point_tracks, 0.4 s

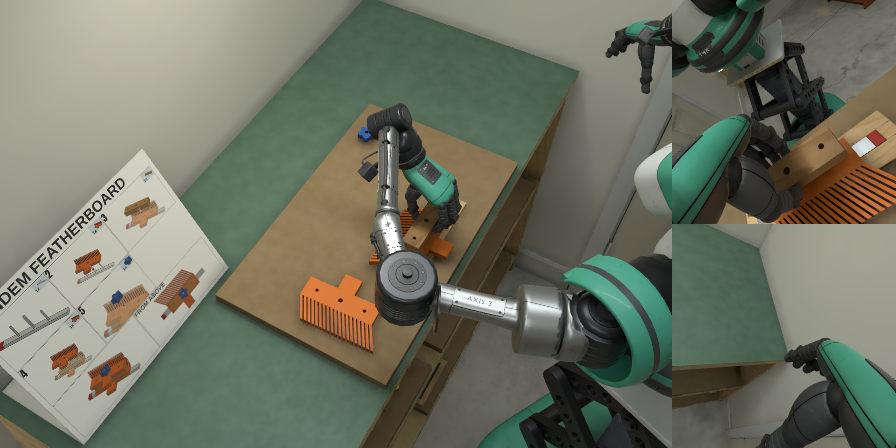R 589 -311 1529, 0 62 79, -36 -73 58, 96, tips 15 -12 123, 21 106 124, 4 106 125, -13 107 122, -28 104 102. L 175 -7 1458, 1 61 79, -83 -43 35, 31, tips 16 -23 124, 21 -69 125, 4 -69 125, -12 -68 121, -27 -66 109. Base. Camera 2109, 0 -61 -79
0: (646.8, 19.0, 1.435)
1: (644.8, 86.5, 1.496)
2: (611.4, 51.0, 1.563)
3: (0.015, -0.012, 0.123)
4: (0.021, 0.106, 0.124)
5: (0.004, 0.106, 0.125)
6: (-0.013, 0.107, 0.122)
7: (-0.028, 0.104, 0.102)
10: (432.0, 178.5, 1.363)
11: (414.9, 213.9, 1.466)
12: (437.9, 225.3, 1.449)
13: (0.016, -0.023, 0.124)
14: (0.021, -0.069, 0.125)
15: (0.004, -0.069, 0.125)
16: (-0.012, -0.068, 0.121)
17: (-0.027, -0.066, 0.109)
base: (0.000, 0.000, 0.000)

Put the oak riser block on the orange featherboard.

0: (646.8, 19.0, 1.435)
1: (644.8, 86.6, 1.496)
2: (611.4, 51.0, 1.563)
10: (431.3, 182.3, 1.371)
11: (417.6, 218.9, 1.472)
12: (433.9, 227.0, 1.460)
13: (0.015, -0.044, 0.118)
14: (0.020, -0.057, 0.122)
15: (0.005, -0.062, 0.123)
16: (-0.012, -0.065, 0.121)
